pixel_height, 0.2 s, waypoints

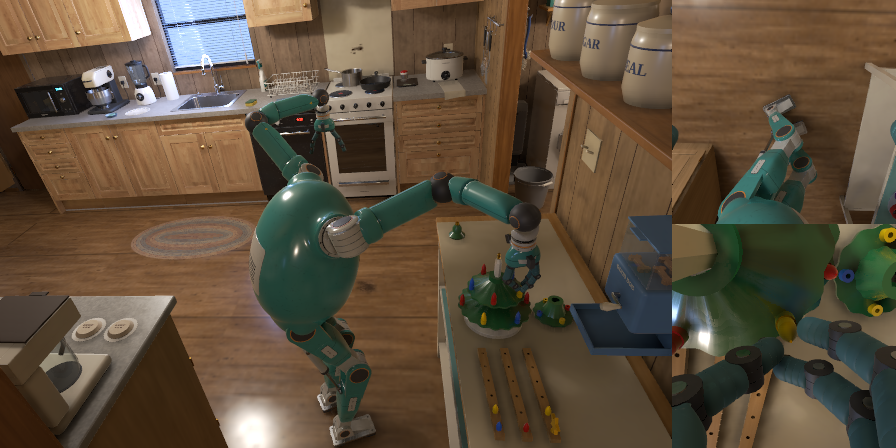R 417 825 914, 8 100 6, 98 -9 18, 0, tips 0 -9 144, 12 16 148, -12 0 143. L -124 730 1826, 0 100 0, 99 0 -14, 126, tips 0 75 145, 12 -74 147, -12 -74 147. Base. Camera 1000, -6 53 85, 99 12 0

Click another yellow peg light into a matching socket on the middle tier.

R521279195499490501521t500487500i500511499m500518502 L327148270
